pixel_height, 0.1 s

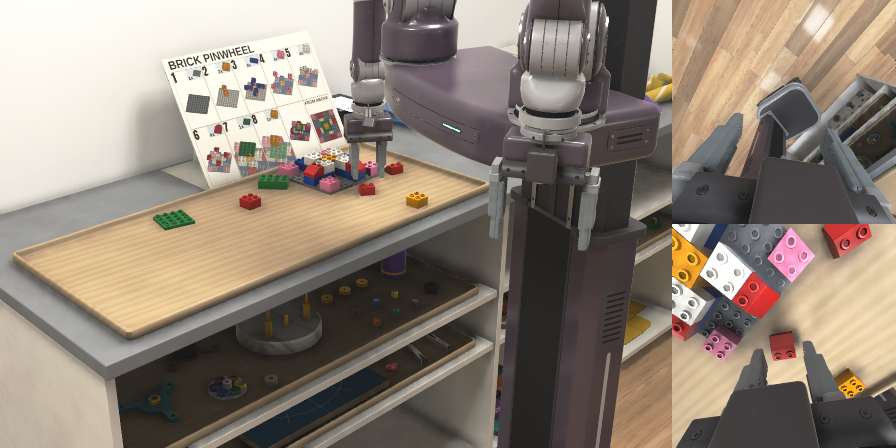R 60 689 1840, 0 100 1, 99 0 16, 44. L 242 462 1022, 0 100 -1, -94 0 34, 94. Base. Camera 742, 0 40 92, 100 1 0

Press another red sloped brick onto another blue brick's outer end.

R367170054500500500500 L539231281 B500500500
